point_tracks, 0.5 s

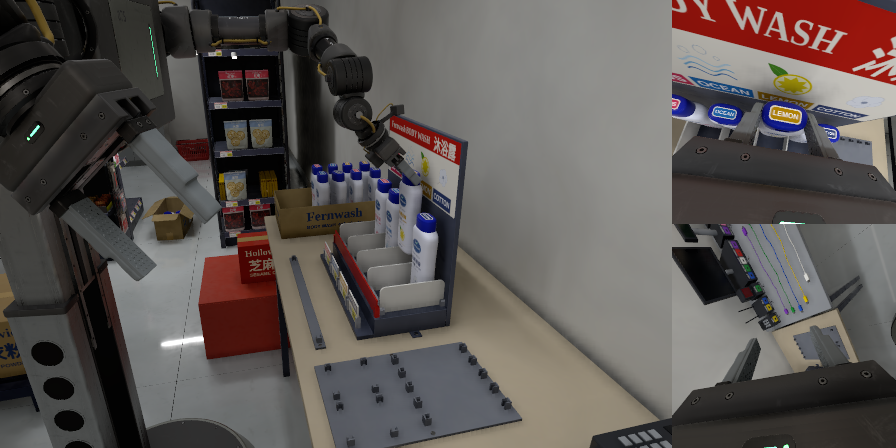R -129 8 334, 65 73 21, -75 57 34, 70. L 177 -115 1042, 68 61 41, 22 36 -91, 57. Base. Camera 607, -1 -93 -38
0: (44.1, 110.5, 0.309)
1: (205.5, 199.5, 0.319)
2: (132.2, 265.3, 0.350)
10: (377.0, 140.0, 0.993)
11: (415.2, 179.0, 1.007)
12: (403.2, 170.5, 1.077)
base: (0.000, 0.000, 0.000)

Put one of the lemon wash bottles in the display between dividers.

0: (43.4, 110.4, 0.309)
1: (204.9, 199.4, 0.319)
2: (131.7, 265.2, 0.350)
10: (376.3, 148.3, 1.000)
11: (413.7, 186.2, 1.018)
12: (403.2, 178.4, 1.079)
